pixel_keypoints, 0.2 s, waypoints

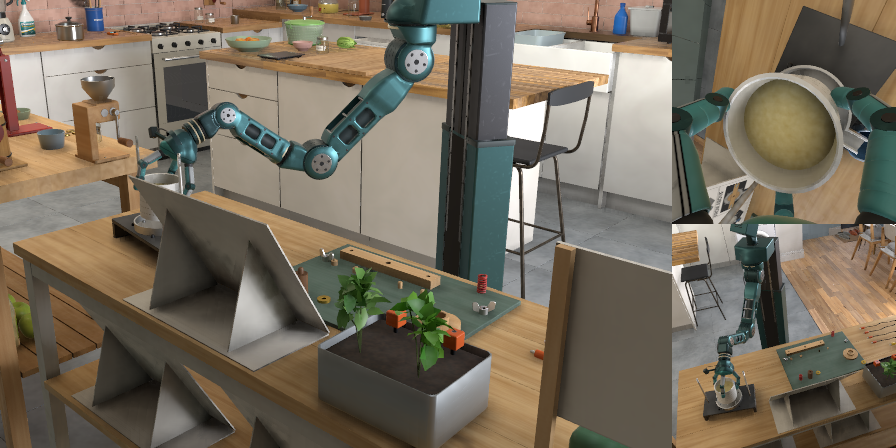R -424 -77 1886, -44 89 14, 74 26 62, 100, tips 0 -59 152, 52 30 153, -48 28 152. Base. Camera 713, 0 -94 -34

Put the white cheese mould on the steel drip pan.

R344385499306445502344461497t500525498i456481489m543485487 B500500500
